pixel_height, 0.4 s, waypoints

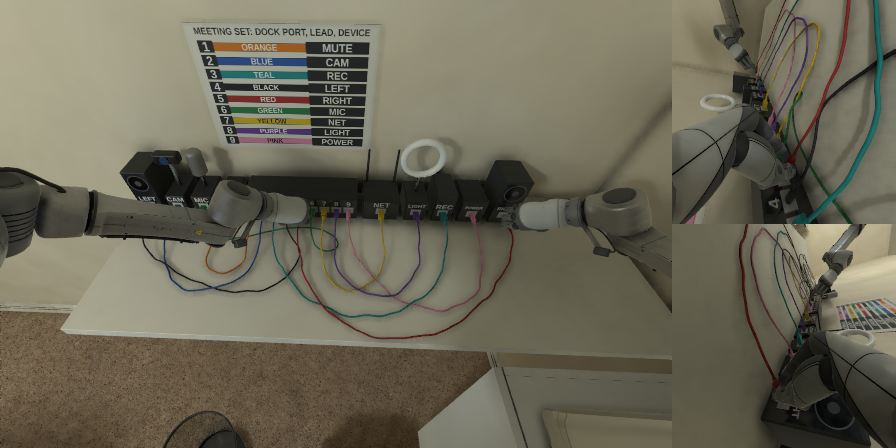R 466 588 546, 1 78 63, -100 0 2, 0, tips 16 39 135, 17 62 136, 7 47 71, -11 45 63. L -103 589 567, 2 77 64, -100 0 4, 0, tips 17 -39 134, 17 -62 137, 7 -47 71, -11 -45 63. Base. Head 0 47. Camera 633, 0 73 68, 100 0 0

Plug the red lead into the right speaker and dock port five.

R508221044499500500500t500509498i501491497m500500500r500500500 L298217044500500500501t502493498i501508498m500500500r500500500 B500500500 E500500
